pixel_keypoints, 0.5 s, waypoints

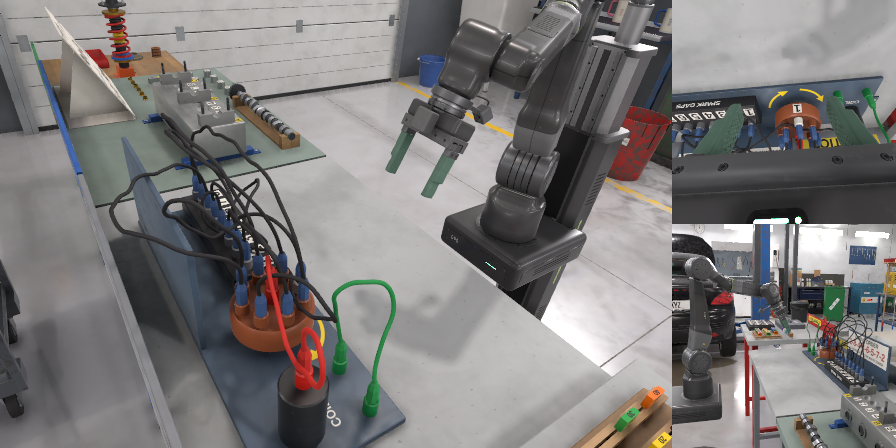R 127 -79 773, -41 86 31, 54 50 -68, 85. Base. Camera 590, 6 -82 -57

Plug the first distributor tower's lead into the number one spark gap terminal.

done
